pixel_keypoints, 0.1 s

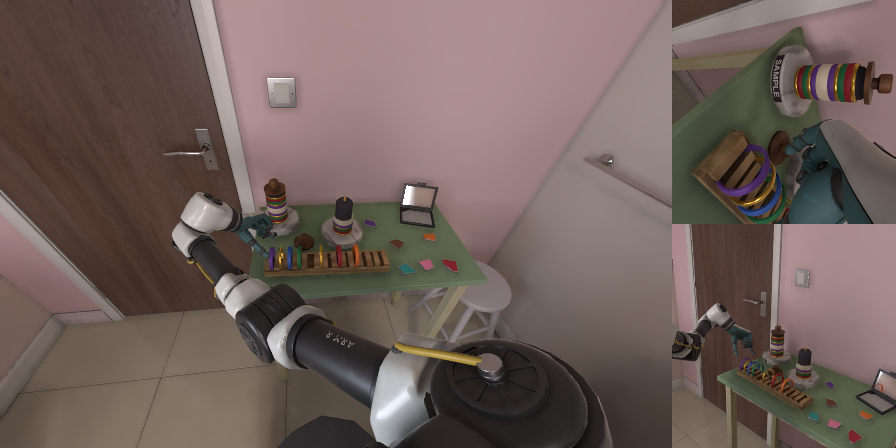R -198 61 747, 59 67 44, -9 -49 87, 57, tips 15 -2 124, 15 96 125, 6 44 74, -10 40 66, -21 40 59. Head -41 38. Camera 650, 5 -75 -66

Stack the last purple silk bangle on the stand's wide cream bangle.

R401490506430542511434522500t500503500i500497500m500500500r500500500l499500500
